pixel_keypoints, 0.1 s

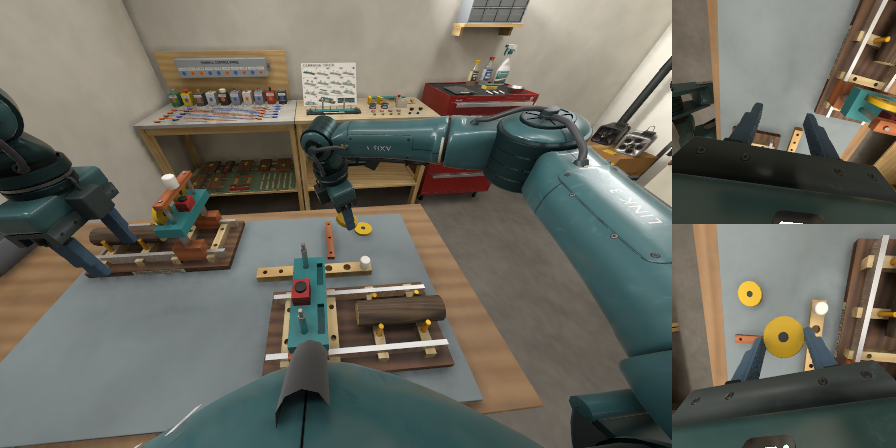R 23 -18 553, 24 65 72, 35 64 -69, 54. L -352 44 354, 0 74 67, -9 -67 74, 58. Base. Camera 512, 0 -74 -67

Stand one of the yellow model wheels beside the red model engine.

R509428429501483427510511429 L212444500292514500261570500 B500500500
